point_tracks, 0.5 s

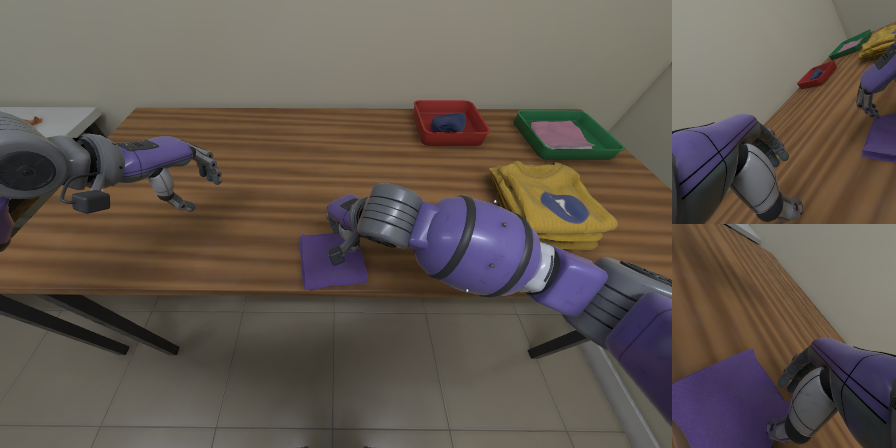R 18 28 550, 6 55 84, -48 -72 50, 42, tips 15 19 124, 21 75 125, 4 76 125, -12 76 122. L -240 -59 464, 12 45 88, -49 80 -35, 49, tips 15 -15 124, 21 -79 125, 3 -80 126, -13 -80 122. Base. Head 0 52. Camera 506, 0 -62 -78
0: (341.3, 201.4, 0.450)
1: (351.2, 247.4, 0.535)
2: (336.7, 225.8, 0.566)
3: (0.015, 0.019, 0.124)
4: (0.021, 0.075, 0.125)
5: (0.004, 0.076, 0.125)
6: (-0.012, 0.076, 0.122)
10: (150.2, 140.9, 0.358)
11: (186.9, 205.1, 0.453)
12: (212.9, 175.7, 0.476)
13: (0.015, -0.015, 0.124)
14: (0.021, -0.079, 0.125)
15: (0.003, -0.080, 0.126)
16: (-0.013, -0.080, 0.122)
base: (0.000, 0.000, 0.000)
head: (0.000, 0.902)

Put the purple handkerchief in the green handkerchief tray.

0: (339.8, 245.0, 0.412)
1: (342.2, 283.8, 0.505)
2: (333.9, 250.4, 0.535)
3: (0.015, 0.015, 0.124)
4: (0.021, 0.079, 0.125)
5: (0.004, 0.079, 0.125)
6: (-0.012, 0.079, 0.122)
10: (150.2, 140.9, 0.358)
11: (186.8, 205.2, 0.453)
12: (212.9, 175.7, 0.477)
15: (0.004, -0.079, 0.126)
head: (-0.002, 0.902)
